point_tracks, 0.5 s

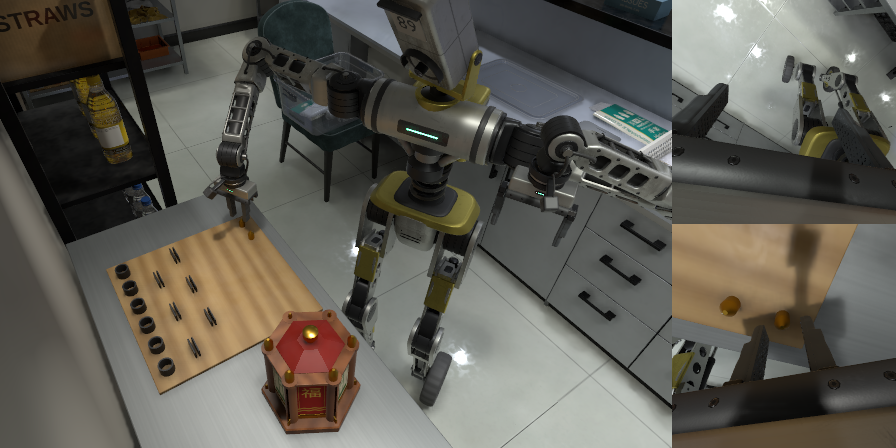R -277 -28 1405, -2 73 69, -89 -32 31, 35. L 373 8 959, -3 72 69, -88 -35 33, 110. Base. Camera 1010, 3 -72 -69
0: (233.7, 180.6, 1.323)
1: (246.7, 216.4, 1.396)
2: (230.8, 210.4, 1.413)
10: (544.5, 179.3, 0.876)
11: (492.2, 215.9, 0.980)
12: (558.7, 239.2, 0.937)
base: (0.000, 0.000, 0.000)

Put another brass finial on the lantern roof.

0: (235.9, 188.3, 1.340)
1: (248.6, 223.2, 1.414)
2: (232.9, 217.2, 1.431)
10: (544.4, 179.4, 0.876)
11: (492.1, 216.0, 0.981)
12: (558.6, 239.3, 0.937)
